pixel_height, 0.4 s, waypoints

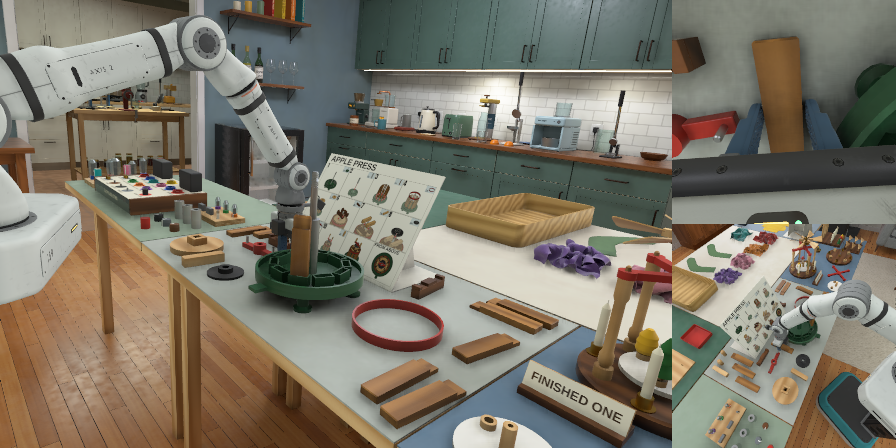R -97 415 1123, 0 100 0, 65 0 -76, 42. Base. Camera 428, 2 26 96, 100 -7 0

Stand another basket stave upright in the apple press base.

R287259015500500500483
